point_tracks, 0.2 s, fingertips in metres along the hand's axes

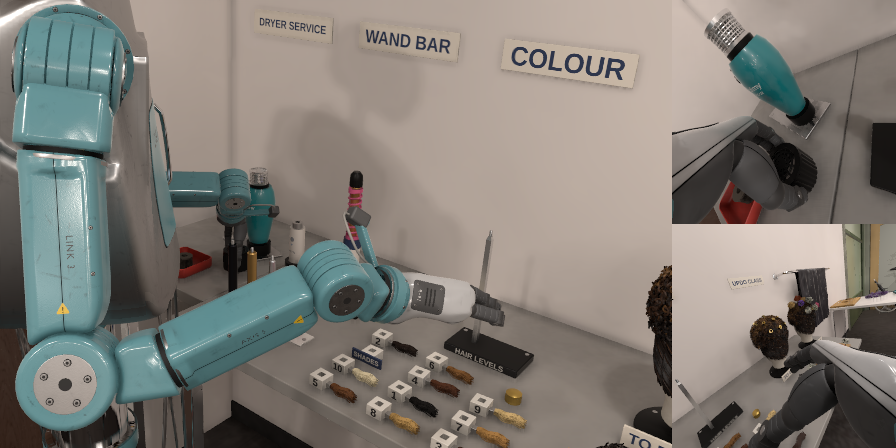R 148 105 881, 24 23 94, 95 12 -28, 96, tips 15 -12 123, 21 106 124, 4 106 125. L -231 73 1548, -5 93 36, 25 36 -90, 52, tips 15 -13 124, 21 -81 125, 4 -79 125. Base. Camera 1447, 5 -93 -36
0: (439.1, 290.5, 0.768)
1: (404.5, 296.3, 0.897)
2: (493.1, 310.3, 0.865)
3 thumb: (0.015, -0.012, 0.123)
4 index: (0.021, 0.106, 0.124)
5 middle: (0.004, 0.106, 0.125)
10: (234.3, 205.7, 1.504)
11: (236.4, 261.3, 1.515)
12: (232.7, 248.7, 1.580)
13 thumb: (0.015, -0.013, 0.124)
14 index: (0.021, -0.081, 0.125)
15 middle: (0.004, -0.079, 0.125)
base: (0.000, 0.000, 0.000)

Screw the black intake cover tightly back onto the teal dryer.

10: (234.1, 190.3, 1.494)
11: (237.2, 244.8, 1.513)
12: (231.6, 235.6, 1.561)
13 thumb: (0.018, -0.051, 0.114)
14 index: (0.020, -0.056, 0.120)
15 middle: (0.004, -0.065, 0.121)
